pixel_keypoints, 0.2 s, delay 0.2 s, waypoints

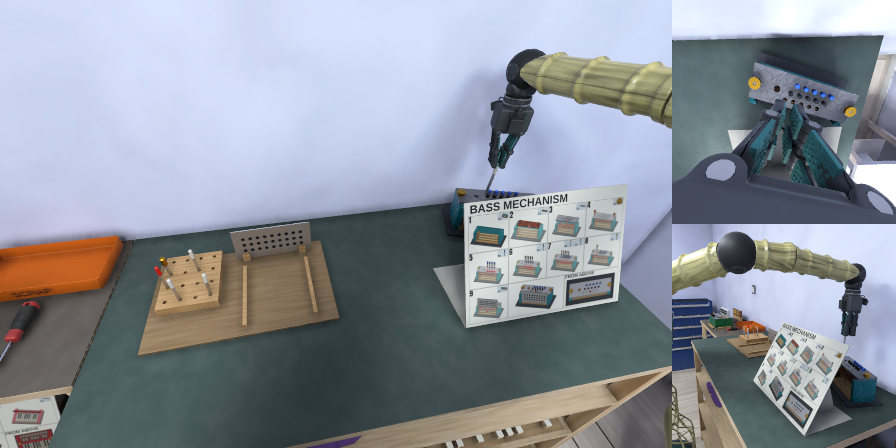R 452 -182 894, 2 78 63, 99 7 -12, 9. Base. Head -5 41. Camera 692, 0 -76 -65

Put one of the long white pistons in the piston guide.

R676337501658400501666401502 B500500500 E497500
